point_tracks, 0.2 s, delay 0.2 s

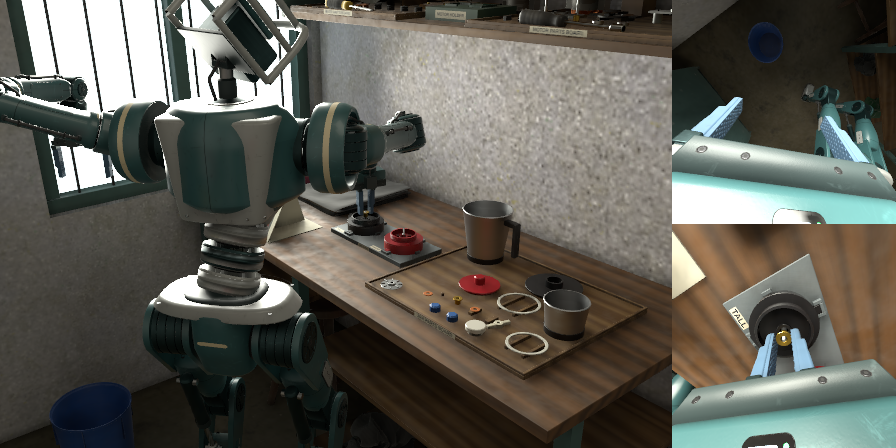R 87 -42 1968, 3 93 37, 93 -16 34, 21. L -629 -130 1683, 2 93 37, 100 0 -8, 110. Base. Camera 779, -3 -93 -38
0: (364.2, 169.6, 1.923)
1: (358.3, 209.8, 1.961)
2: (370.9, 207.7, 1.974)
10: (76.2, 124.2, 1.638)
11: (109.4, 171.2, 1.678)
12: (59.2, 171.3, 1.688)
base: (0.000, 0.000, 0.000)

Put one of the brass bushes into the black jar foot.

0: (364.5, 170.9, 1.925)
1: (361.5, 210.1, 1.969)
2: (368.3, 209.7, 1.970)
10: (76.2, 124.2, 1.638)
11: (109.4, 171.2, 1.678)
12: (59.1, 171.3, 1.688)
